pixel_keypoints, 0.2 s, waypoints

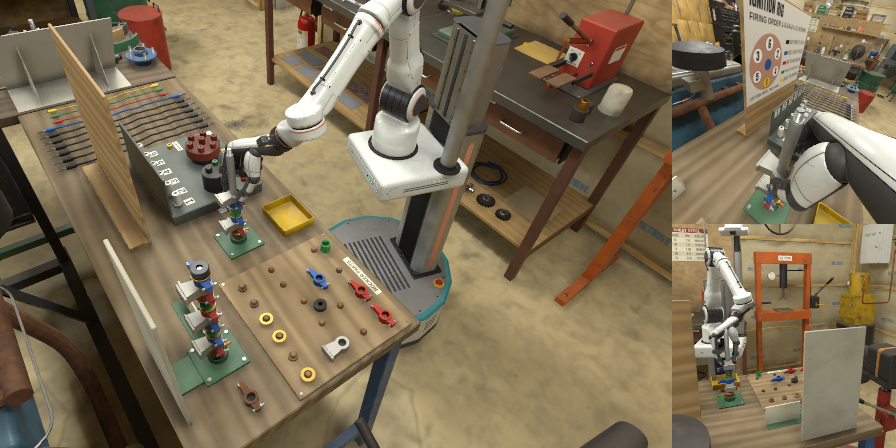R -267 -84 1195, -33 85 41, -77 -49 41, 14, tips 21 43 176, 21 92 178, 9 64 88, -15 61 80, -31 60 72. Base. Camera 983, 8 -70 -71

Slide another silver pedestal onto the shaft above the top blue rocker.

R410389500401454502396449497t500504499i501496499m500500500r500500500l501500500 B500500500
